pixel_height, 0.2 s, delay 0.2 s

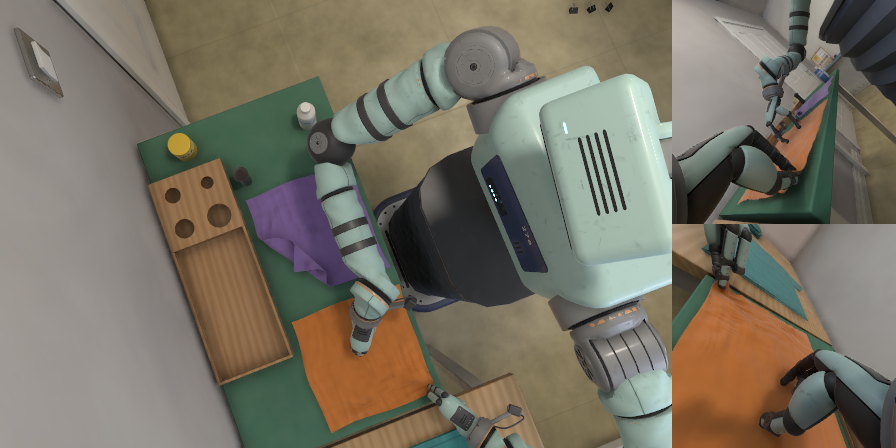R 53 1152 -116, 0 100 0, -29 0 -96, 26, tips 12 13 105, 12 66 105, 5 37 63. L 201 1145 -228, -41 87 28, 72 50 -49, 0, tips 13 -33 105, 15 -41 105, 5 -38 52. Base. Camera 1165, 0 99 11, 100 0 0

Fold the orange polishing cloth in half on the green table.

R361334011500500500501t501500500i500500500m500500500 L431388018500500500505t500507500i498490500m500502509 B500500500
